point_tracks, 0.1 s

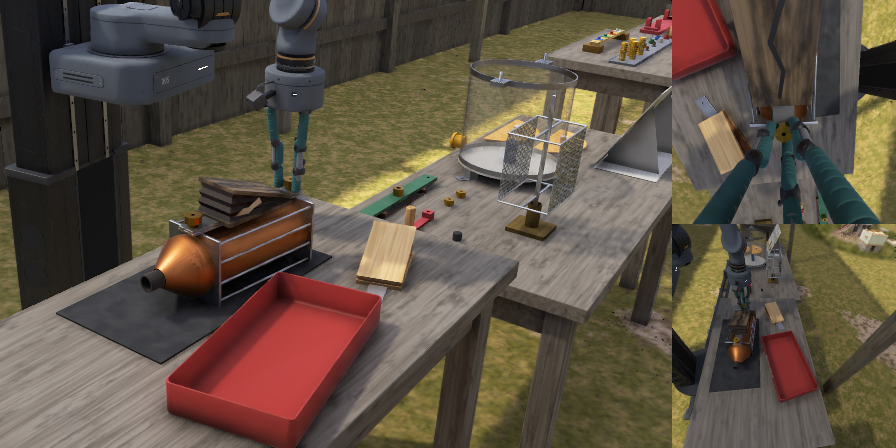R -80 -77 1390, -6 91 40, -100 -5 -5, 25. Base. Camera 638, 6 -91 -40
0: (292.4, 113.4, 1.341)
1: (302.4, 179.9, 1.391)
2: (276.7, 178.6, 1.389)
base: (0.000, 0.000, 0.000)

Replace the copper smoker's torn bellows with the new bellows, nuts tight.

0: (292.5, 112.3, 1.340)
1: (300.1, 178.7, 1.390)
2: (279.1, 177.6, 1.388)
